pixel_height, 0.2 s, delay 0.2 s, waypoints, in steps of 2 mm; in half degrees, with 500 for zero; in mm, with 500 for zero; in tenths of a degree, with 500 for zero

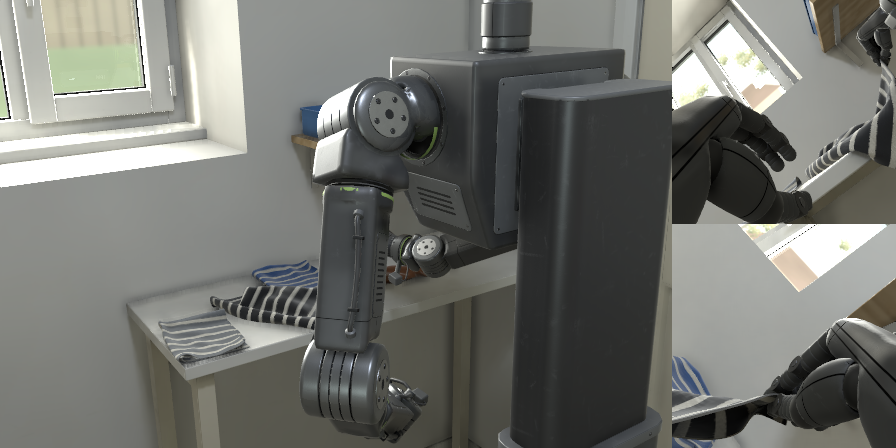R 28 519 1517, -52 59 62, -56 -78 28, 0, tips 10 36 104, 17 40 105, 1 41 107, -10 38 102, -23 40 92. L -8 603 1169, -38 50 78, 22 87 -44, 26, tips 12 -20 104, 17 -58 105, 3 -58 105, -11 -59 102, -23 -60 92. Base. Camera 1420, -1 29 96, 100 3 0

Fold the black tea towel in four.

R345250449500501501500t506522490i498487494m502491495r500500500l500501500 L340359408499501500501t500500500i500501500m500501500r500501500l500501500 B499500500
